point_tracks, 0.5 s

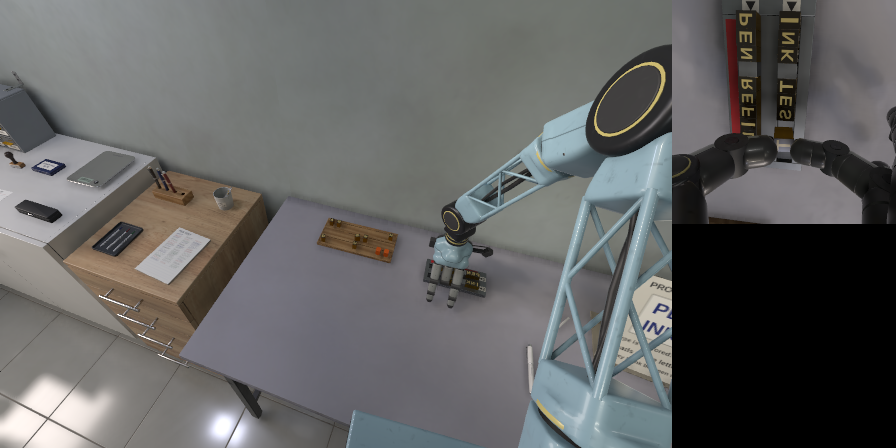R 341 149 1017, 9 63 78, -33 75 -57, 10, tips 0 -18 158, 30 101 174, 0 16 160, -30 98 175. Camera 1645, 0 -69 -72
0: (451.2, 248.9, 0.924)
1: (444.5, 266.5, 1.025)
2: (443.2, 274.6, 1.008)
3: (0.000, -0.018, 0.158)
4: (0.030, 0.101, 0.174)
5: (0.000, 0.016, 0.160)
6: (-0.030, 0.098, 0.175)

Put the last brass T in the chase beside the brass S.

0: (450.4, 252.9, 0.929)
1: (443.9, 270.0, 1.030)
2: (443.1, 275.5, 1.020)
3: (0.000, -0.014, 0.155)
5: (0.000, 0.008, 0.156)
6: (-0.030, 0.097, 0.176)
